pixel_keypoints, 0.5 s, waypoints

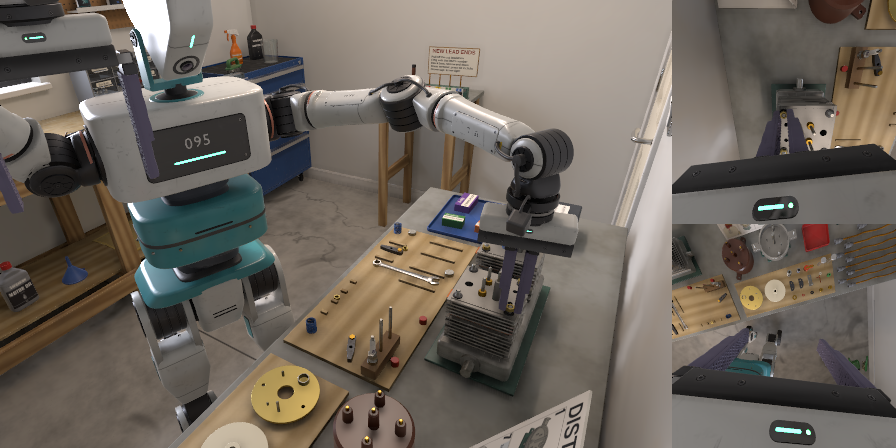R -280 -48 490, 5 86 50, -83 31 -46, 128. L 289 129 720, 5 86 50, -91 -17 38, 12. Base. Camera 652, -5 -86 -50

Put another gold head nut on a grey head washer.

R211270500 L686526500671612503676623496 B500500500
